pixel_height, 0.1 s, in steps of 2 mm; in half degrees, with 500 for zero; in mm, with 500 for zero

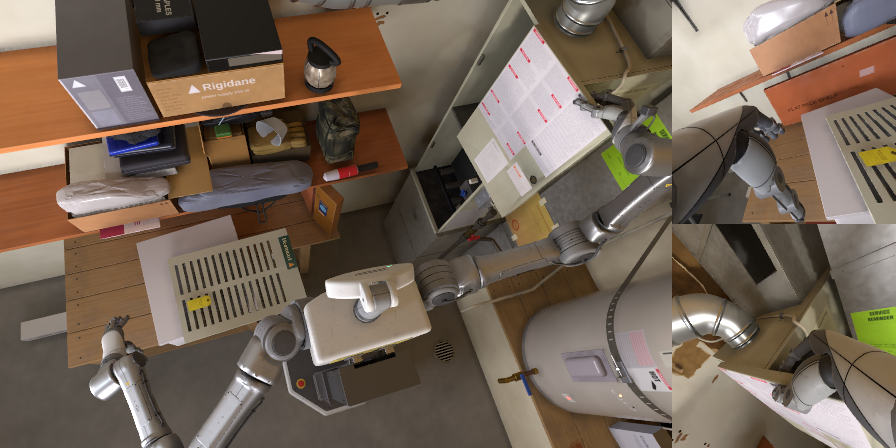R 671 714 637, -57 44 70, 80 13 58, 10, tips 16 37 134, 23 63 133, 9 63 136, -11 61 129. L -551 1401 145, 8 97 23, 56 15 -82, 104, tips 9 10 133, 25 -112 135, 6 -113 135, -11 -113 131. Camera 2460, 8 92 37, 100 -9 0

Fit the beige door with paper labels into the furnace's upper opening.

R583101872500501501523t498488499i501516502m499512499r500513502 L132334530500500500500t500499500
